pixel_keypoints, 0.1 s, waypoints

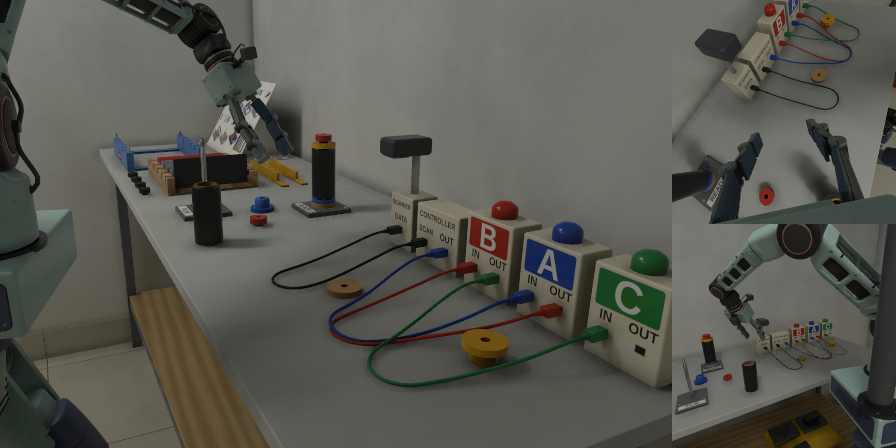R -124 -147 1158, 52 86 0, -43 26 -86, 78. Base. Camera 1244, 0 -96 -29

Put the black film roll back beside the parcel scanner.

R368310529413382510370393521 B500500500
